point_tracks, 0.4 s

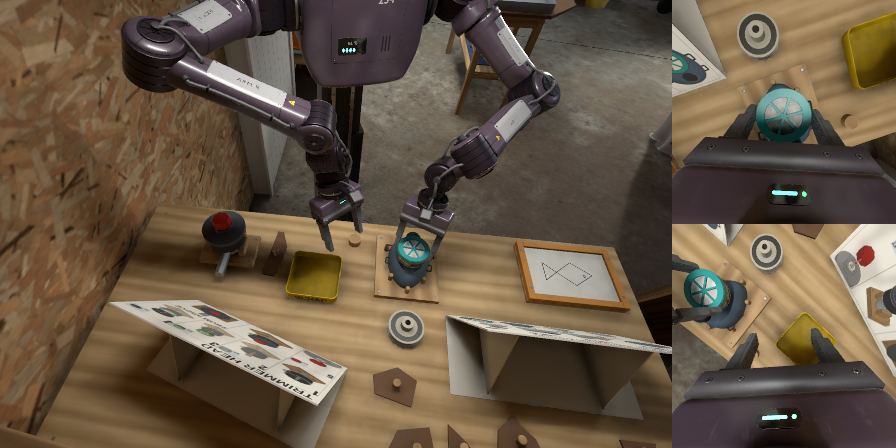R 19 28 872, 18 79 58, -78 48 -40, 76. L 195 59 940, -18 80 57, -86 -41 30, 77. Base. Camera 902, 3 -62 -78
0: (333.5, 191.6, 0.802)
1: (358.9, 225.2, 0.892)
2: (326.8, 245.6, 0.853)
10: (429.0, 206.8, 0.872)
11: (395.5, 238.4, 0.954)
12: (431.5, 255.1, 0.926)
base: (0.000, 0.000, 0.000)

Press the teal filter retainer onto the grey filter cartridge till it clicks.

0: (333.6, 191.7, 0.802)
1: (358.9, 225.3, 0.892)
2: (326.8, 245.7, 0.853)
10: (427.4, 210.7, 0.882)
11: (396.8, 242.7, 0.963)
12: (427.2, 257.0, 0.938)
